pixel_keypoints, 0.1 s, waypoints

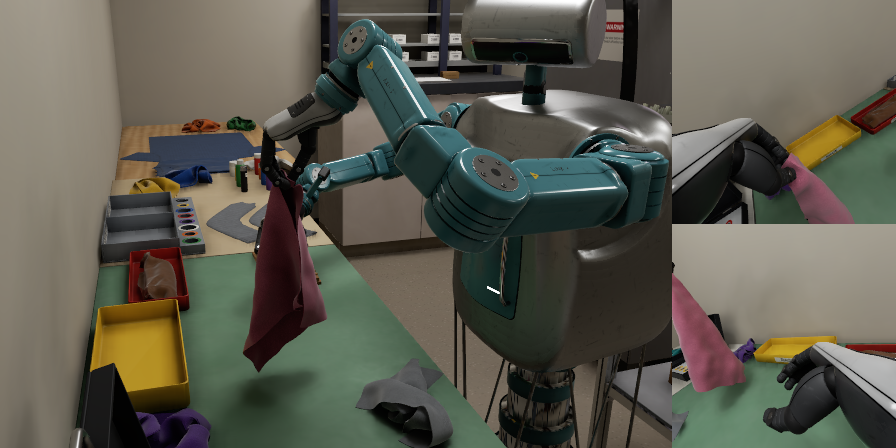R -94 62 1298, 30 78 -55, -93 11 -34, 39, tips 15 20 124, 21 74 126, 4 74 126. L -71 -69 987, -7 84 53, 96 -8 26, 0, tips 15 -43 122, 20 -55 125, 5 -52 124. Base. Camera 589, 0 -95 -31

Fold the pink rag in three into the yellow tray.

R437475499467541500435548498t500501500i500500500m500498500 L455317501460429501444430500t502486494i500510496m499503499 B500499500
